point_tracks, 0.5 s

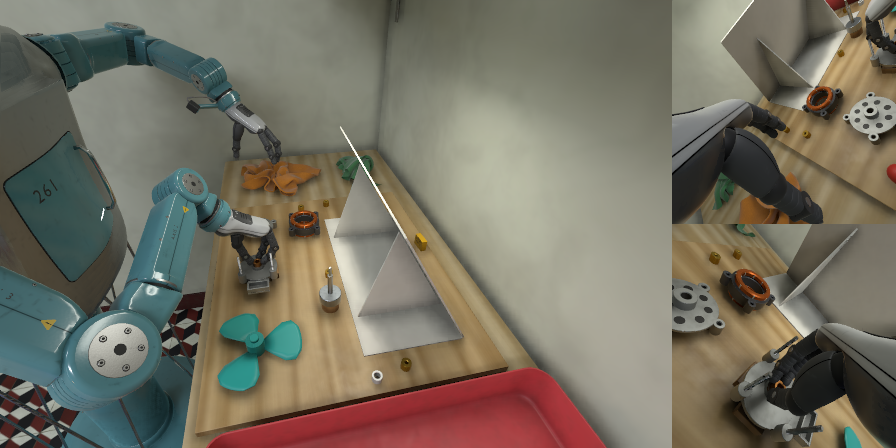R -174 74 712, -1 80 60, 94 -19 27, 8, tips 14 33 124, 23 52 124, 6 60 125. L -219 -185 884, 0 80 59, -97 -15 21, 96, tips 15 11 123, 24 -104 124, 6 -105 125. Base. Camera 547, 1 -80 -60
0: (247.1, 211.8, 0.640)
1: (249.3, 258.1, 0.708)
2: (262.1, 255.3, 0.716)
3: (0.014, 0.033, 0.124)
4: (0.023, 0.052, 0.124)
5: (0.006, 0.060, 0.125)
10: (247.6, 110.9, 0.813)
11: (235.5, 153.0, 0.896)
12: (274.3, 157.7, 0.872)
13: (0.015, 0.011, 0.123)
14: (0.024, -0.104, 0.124)
15: (0.006, -0.105, 0.125)
base: (0.000, 0.000, 0.000)

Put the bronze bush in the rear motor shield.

0: (243.9, 193.2, 0.607)
1: (244.2, 244.1, 0.674)
2: (262.1, 240.5, 0.684)
3: (0.014, 0.028, 0.124)
4: (0.023, 0.058, 0.124)
5: (0.006, 0.066, 0.125)
10: (261.9, 125.0, 0.794)
11: (252.6, 163.6, 0.892)
12: (284.0, 175.2, 0.839)
